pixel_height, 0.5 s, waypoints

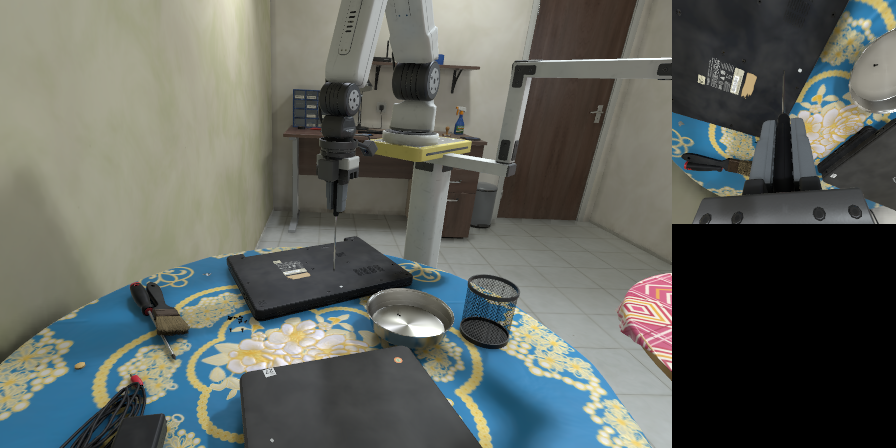R 9 211 688, 1 100 1, 84 0 -55, 11. Camera 401, 1 34 94, 100 -4 0

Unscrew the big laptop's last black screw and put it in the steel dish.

R320201184500622501489
